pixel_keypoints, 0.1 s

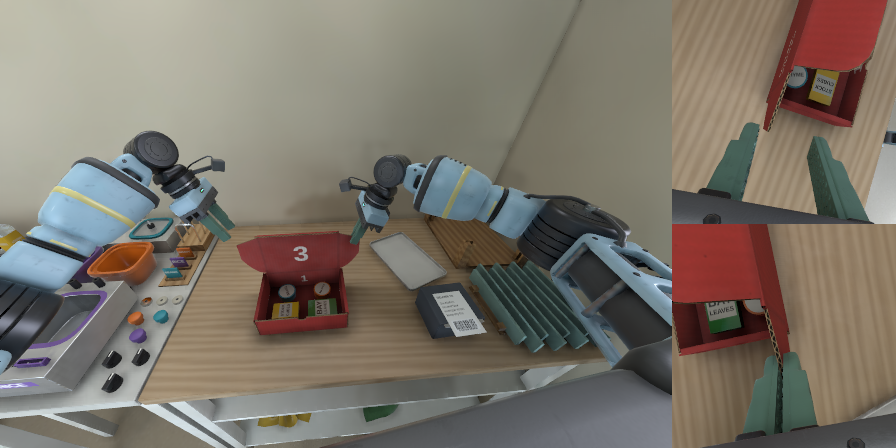R 51 39 610, -37 76 53, -10 -60 79, 2. L -266 15 545, 42 72 55, 19 53 -83, 40. Base. Camera 1449, 0 -79 -61

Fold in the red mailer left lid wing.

R538467501518523506517518495 L354448498388518508394496504 B500500500
